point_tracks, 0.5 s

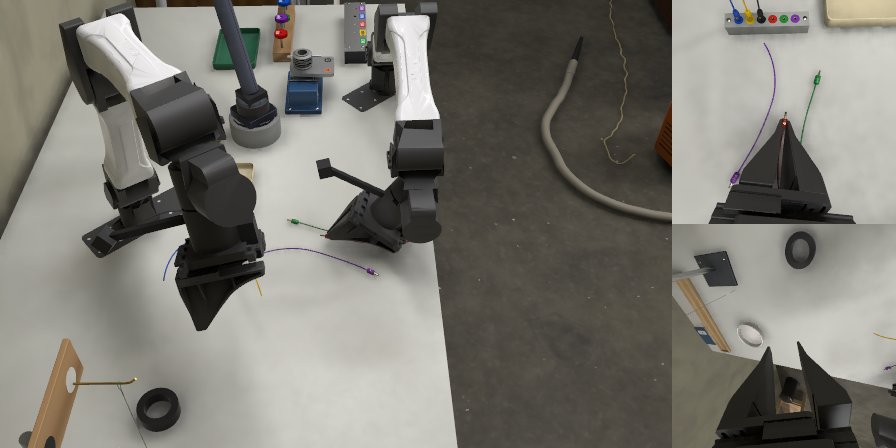R -164 110 877, 19 89 42, -7 -42 91, 34. L -6 14 1205, -54 57 62, 21 -63 75, 6. Camera 1701, -2 -70 -72
0: (172.1, 226.2, 0.826)
1: (197.9, 325.2, 0.852)
2: (202.2, 301.7, 0.901)
10: (372.5, 188.6, 1.131)
11: (333.3, 226.5, 1.215)
12: (330.0, 236.5, 1.195)

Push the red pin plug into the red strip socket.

10: (366.8, 173.1, 1.118)
11: (329.5, 219.5, 1.194)
12: (324.0, 224.1, 1.178)
